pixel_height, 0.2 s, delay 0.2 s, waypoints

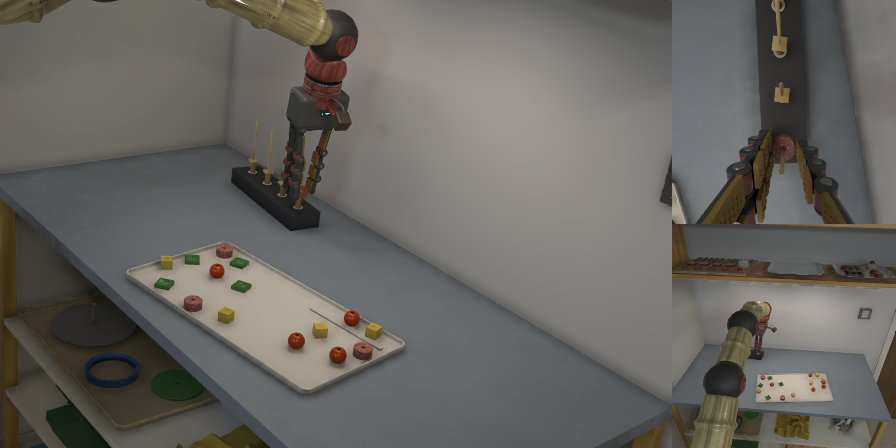R 13 613 1576, -8 99 15, 85 -1 52, 26. Base. Camera 691, 5 40 92, 99 -12 0

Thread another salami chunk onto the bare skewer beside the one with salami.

R301182079500500500511 B500501500
